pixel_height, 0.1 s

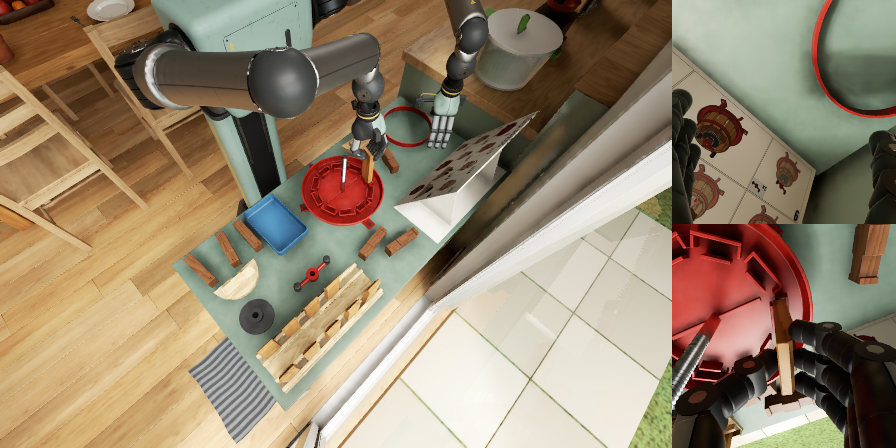R 109 726 607, 11 99 -3, 89 -8 44, 7, tips 0 -12 145, 23 13 146, 0 13 146, -23 13 146. L 351 777 764, 1 100 0, 6 0 100, 126, tips 0 76 145, 23 -74 147, 0 -74 147, -23 -74 147. Base. Camera 912, 2 89 45, 100 -2 0

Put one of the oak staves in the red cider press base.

R367153184503500502493t500508497i500496499m500496499r500496499 L434126135 B500500500
